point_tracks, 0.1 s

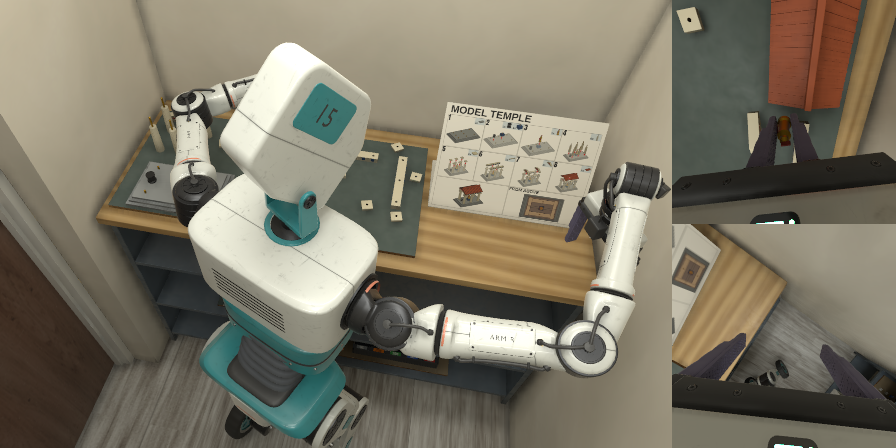R 532 81 1099, 7 59 81, 26 77 -59, 128. L -92 -241 1560, -1 61 80, -3 -80 61, 23. Base. Camera 2030, 2 -61 -79
0: (607.6, 228.5, 1.002)
1: (569.7, 234.1, 1.142)
2: (607.6, 291.3, 1.056)
10: (302.8, 111.1, 1.465)
11: (304.4, 137.3, 1.573)
12: (304.2, 147.4, 1.547)
base: (0.000, 0.000, 0.000)

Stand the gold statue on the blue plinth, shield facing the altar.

0: (607.5, 228.4, 1.002)
1: (569.6, 234.0, 1.142)
2: (607.5, 291.2, 1.056)
10: (290.8, 109.2, 1.443)
11: (293.7, 137.3, 1.548)
12: (291.7, 144.9, 1.529)
